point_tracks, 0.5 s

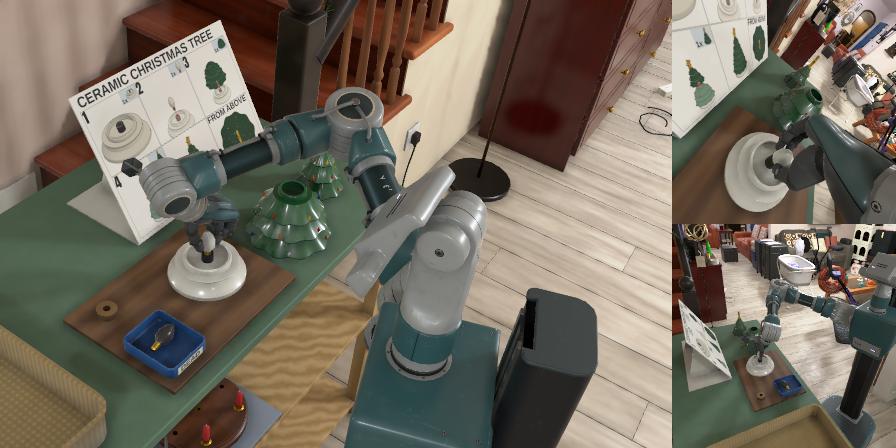R -232 30 1437, -12 74 67, 58 -49 65, 19, tips 15 31 124, 24 64 125, 6 66 125, -10 43 56, -22 42 51. Camera 1075, 11 -75 -65
0: (205.9, 188.2, 1.357)
1: (197.6, 245.2, 1.424)
2: (212.6, 234.2, 1.449)
3: (0.015, 0.031, 0.124)
4: (0.024, 0.064, 0.125)
5: (0.006, 0.066, 0.125)
6: (-0.010, 0.043, 0.056)
7: (-0.022, 0.042, 0.051)

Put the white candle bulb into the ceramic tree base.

0: (205.5, 188.8, 1.357)
1: (200.0, 243.8, 1.428)
2: (210.3, 237.7, 1.443)
3: (0.016, 0.041, 0.121)
4: (0.023, 0.056, 0.123)
5: (0.006, 0.057, 0.122)
6: (-0.011, 0.042, 0.056)
